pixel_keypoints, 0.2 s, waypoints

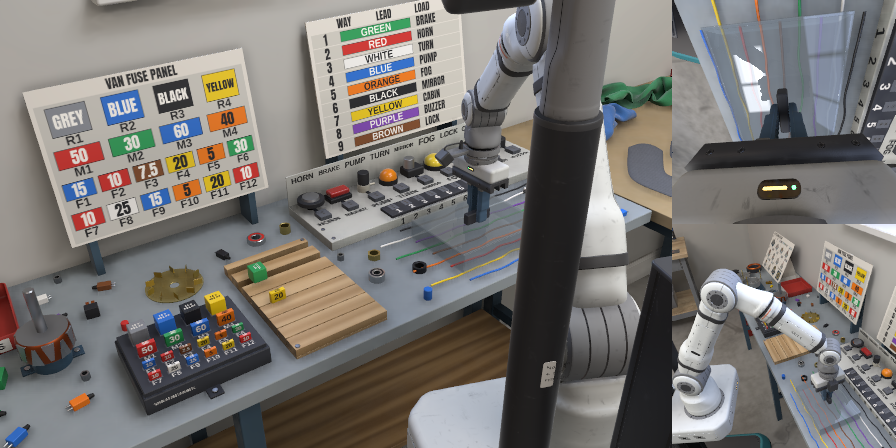R 286 -21 1319, 5 87 49, -52 -40 76, 13. Camera 725, -5 -86 -50

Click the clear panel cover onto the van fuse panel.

R635385481635472485629465478
